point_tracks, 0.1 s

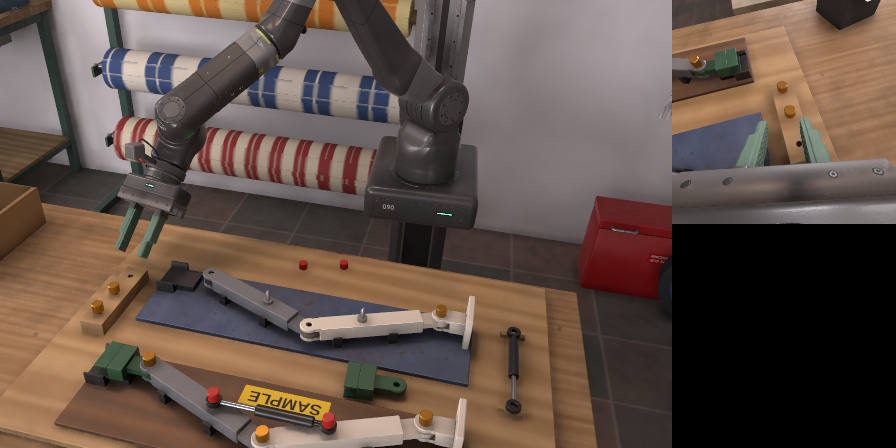R -345 40 1038, -33 92 -21, -91 -25 34, 36. Base. Camera 717, 3 -84 -55
0: (159.5, 182.3, 1.063)
1: (145.4, 250.6, 1.029)
2: (119.4, 242.1, 1.048)
base: (0.000, 0.000, 0.000)

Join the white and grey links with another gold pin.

0: (156.1, 182.8, 1.065)
1: (141.5, 250.9, 1.032)
2: (115.8, 242.3, 1.051)
